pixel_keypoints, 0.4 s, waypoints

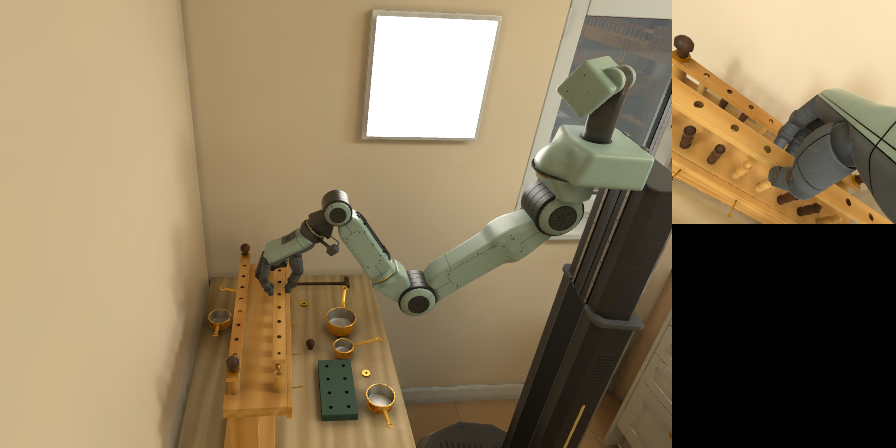R -144 162 1249, -11 86 50, -99 -5 -14, 22, tips 19 37 148, 30 77 150, 8 78 149, -13 52 67. Base. Camera 1147, 5 -86 -51

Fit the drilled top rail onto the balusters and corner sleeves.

R446542506448599504438599506t504534486i498484495m499485494r500499501 B500500499
